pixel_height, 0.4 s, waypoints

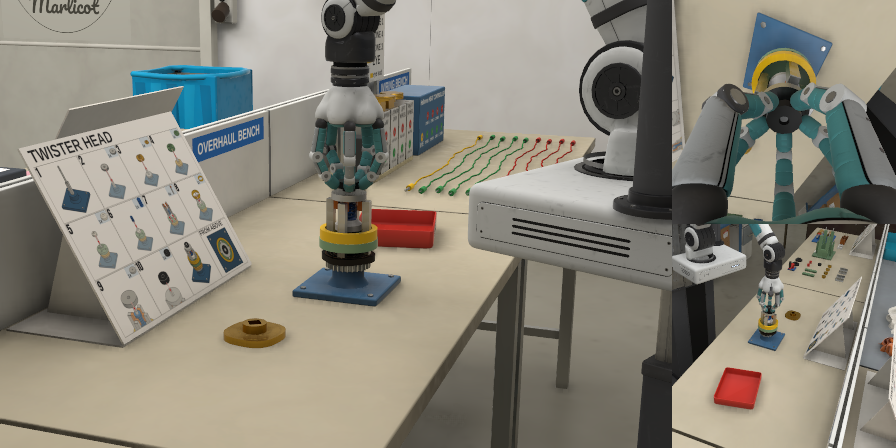R 23 308 1545, 0 100 0, 58 0 -81, 30, tips 0 -22 147, 23 -7 146, 14 19 147, -14 19 147, -23 -7 146. Camera 490, 0 24 97, 100 -1 0

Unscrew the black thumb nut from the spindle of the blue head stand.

R348179181500567501504t500497499i503499499m501502499r499502499l498499499
